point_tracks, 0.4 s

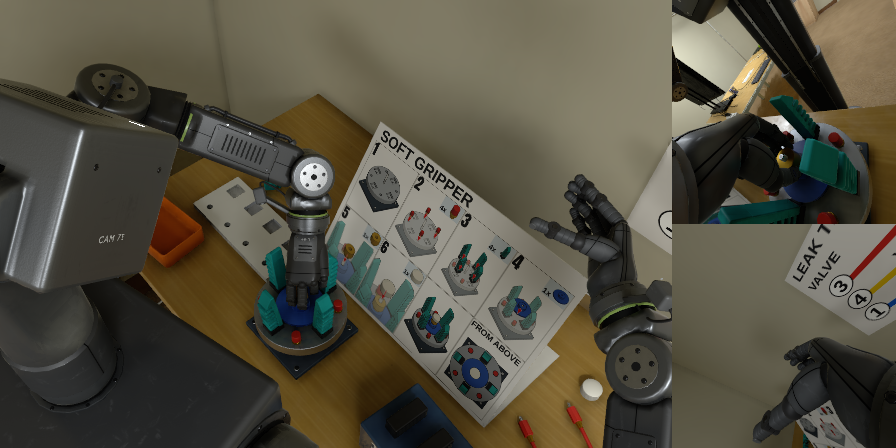R 253 -23 730, -71 -65 29, 67 -48 57, 81, tips 13 -10 103, 18 89 104, 3 90 105, -11 90 102, -24 88 86. L -58 109 1042, 0 63 78, 5 -78 63, 19, tips 14 -23 104, 21 -56 105, 5 -55 105, -8 -35 48, -18 -34 43. Base. Camera 998, 0 -62 -78
0: (649.9, 274.2, 0.695)
1: (537.6, 224.2, 0.701)
2: (579.8, 183.1, 0.758)
3: (0.013, -0.010, 0.103)
4: (0.018, 0.089, 0.104)
5: (0.003, 0.090, 0.105)
6: (-0.011, 0.090, 0.102)
7: (-0.024, 0.088, 0.086)
10: (295.6, 246.2, 0.948)
11: (299.8, 280.8, 1.054)
12: (297.8, 301.5, 1.029)
13: (0.014, -0.023, 0.104)
14: (0.021, -0.056, 0.105)
15: (0.005, -0.055, 0.105)
16: (-0.008, -0.035, 0.048)
17: (-0.018, -0.034, 0.043)
base: (0.000, 0.000, 0.000)

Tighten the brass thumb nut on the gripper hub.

0: (649.4, 273.8, 0.694)
1: (536.9, 224.0, 0.701)
2: (579.2, 182.8, 0.758)
10: (295.3, 245.9, 0.947)
11: (299.7, 284.2, 1.048)
12: (296.7, 297.1, 1.033)
13: (0.016, -0.040, 0.099)
14: (0.019, -0.045, 0.102)
15: (0.005, -0.046, 0.101)
16: (-0.009, -0.036, 0.047)
17: (-0.018, -0.035, 0.042)
